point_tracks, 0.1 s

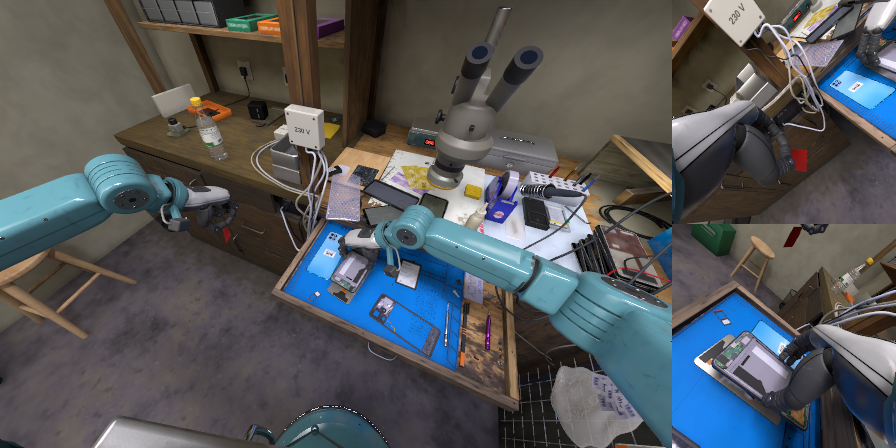R 56 99 618, -1 66 76, -83 -42 36, 57, tips 14 10 124, 21 80 125, 4 84 125. L -264 3 542, -1 66 75, -42 68 -60, 0, tips 17 -40 106, 19 -51 109, 7 -45 63. Base. Camera 584, 0 -66 -75
0: (359.2, 231.6, 0.528)
1: (367.7, 265.7, 0.604)
2: (343.4, 252.3, 0.632)
3: (0.014, 0.010, 0.124)
4: (0.021, 0.080, 0.125)
5: (0.004, 0.084, 0.125)
10: (204.5, 185.3, 0.452)
11: (223.0, 227.2, 0.536)
12: (228.9, 221.5, 0.548)
13: (0.017, -0.040, 0.106)
14: (0.019, -0.051, 0.109)
15: (0.007, -0.045, 0.063)
base: (0.000, 0.000, 0.000)

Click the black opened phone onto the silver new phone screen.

0: (355.7, 240.3, 0.532)
1: (362.2, 272.2, 0.611)
2: (342.9, 260.7, 0.634)
3: (0.015, 0.017, 0.124)
4: (0.021, 0.078, 0.125)
5: (0.004, 0.081, 0.125)
13: (0.020, -0.055, 0.100)
14: (0.025, -0.031, 0.085)
